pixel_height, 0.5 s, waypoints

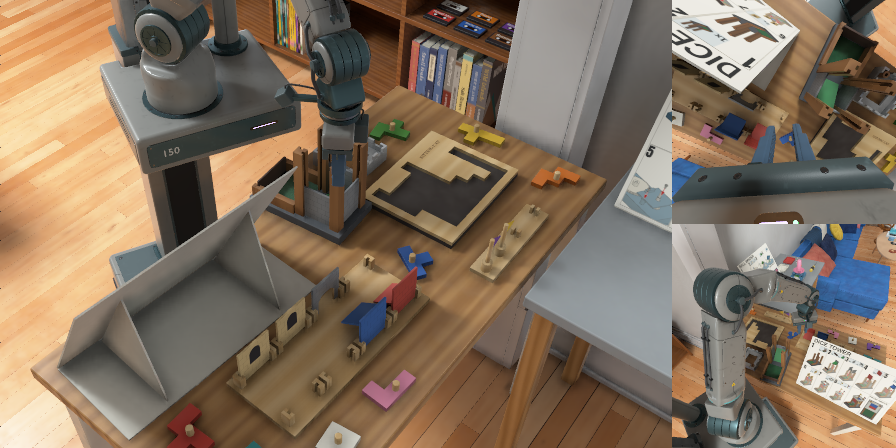R 13 850 973, 0 100 1, 7 -1 100, 24. Base. Camera 1079, 1 71 71, 100 -1 0

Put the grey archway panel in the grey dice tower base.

R338211212499431500500 B500500500
